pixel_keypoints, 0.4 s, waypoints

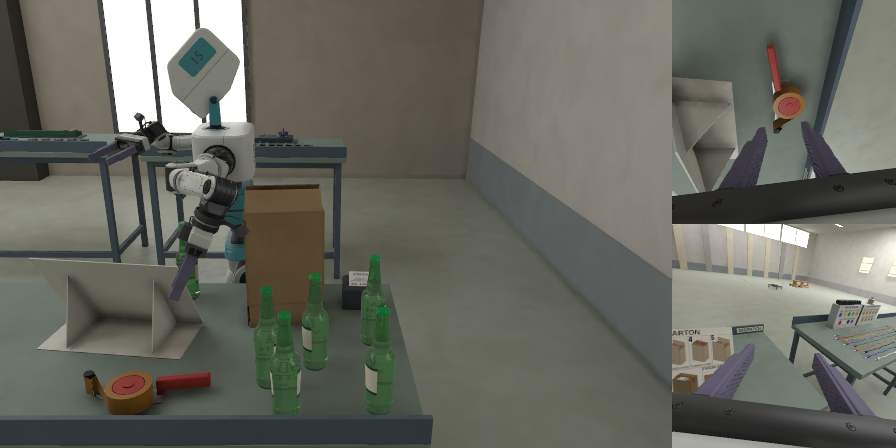R -819 -225 1822, -52 50 -69, -85 -19 49, 88. L -374 153 1229, -43 88 18, 18 28 -94, 52. Base. Camera 1592, 1 -94 -34

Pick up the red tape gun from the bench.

R294398507 L362557513 B500500500
